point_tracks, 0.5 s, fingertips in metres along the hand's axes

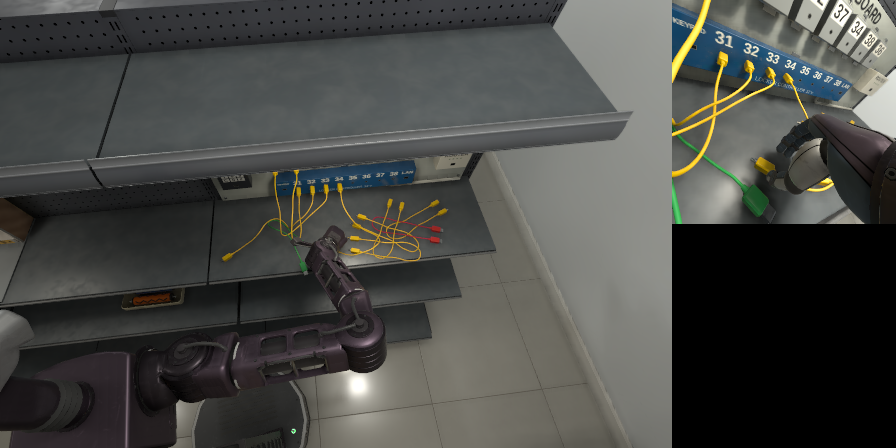R -26 53 1019, -18 31 94, 54 -76 35, 25, tips 13 20 104, 18 58 106, 4 59 105, -10 59 102, -23 60 92. Base. Camera 2001, -1 -50 -87
0: (333.2, 229.0, 0.906)
1: (322.4, 246.2, 1.011)
2: (330.6, 234.7, 1.027)
3 thumb: (0.013, 0.020, 0.104)
4 index: (0.018, 0.058, 0.106)
5 middle: (0.004, 0.059, 0.105)
6 ring: (-0.010, 0.059, 0.102)
7 little: (-0.023, 0.060, 0.092)
base: (0.000, 0.000, 0.000)

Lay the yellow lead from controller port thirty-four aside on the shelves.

0: (330.3, 230.5, 0.934)
1: (320.0, 247.7, 1.037)
2: (327.9, 236.3, 1.054)
3 thumb: (0.012, 0.020, 0.104)
6 ring: (-0.010, 0.058, 0.103)
7 little: (-0.024, 0.060, 0.092)
